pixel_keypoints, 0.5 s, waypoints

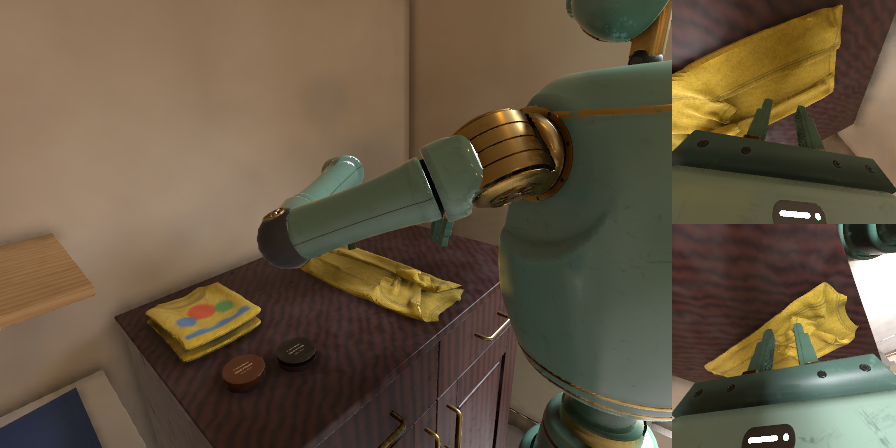R 254 37 945, -11 94 31, 32 33 -89, 28. L 34 38 979, 10 70 70, -25 -67 70, 33. Base. Camera 487, -6 -94 -35

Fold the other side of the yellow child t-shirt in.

R614451530596517515613525527 L531475435532531423548543420 B500500500
